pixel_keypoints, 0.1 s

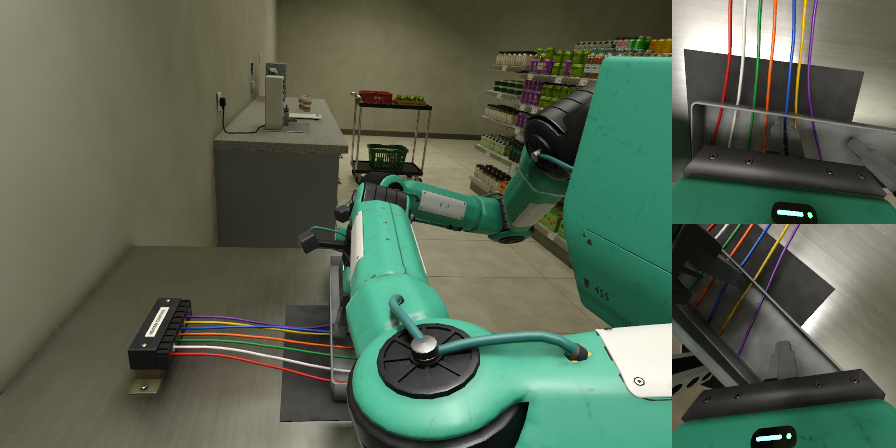R 26 136 796, -29 96 -1, -83 -25 50, 0. L 8 167 673, -26 90 36, -1 -38 93, 3. Camera 441, 6 -93 -37

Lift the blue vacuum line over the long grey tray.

R530519502518612501507605504 L522550494502642490502652497
